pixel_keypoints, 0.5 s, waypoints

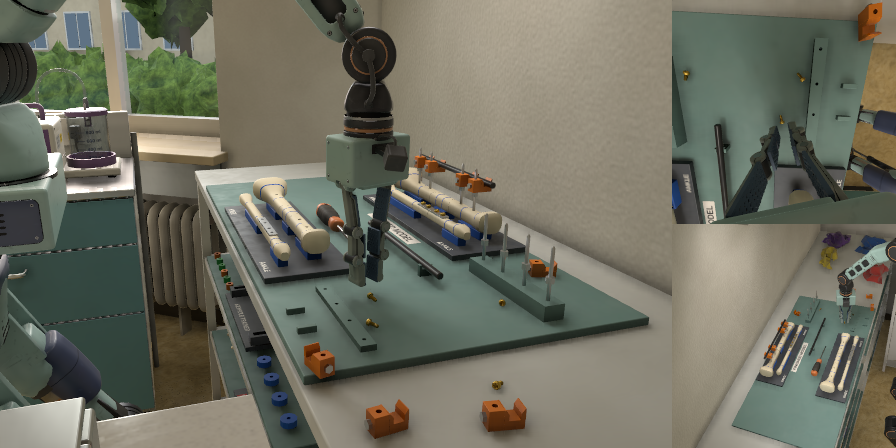R 41 59 832, 0 96 30, -81 17 -56, 17. Base. Camera 357, 0 -96 -29

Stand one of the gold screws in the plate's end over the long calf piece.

R530462510539583509518592510 B500500500
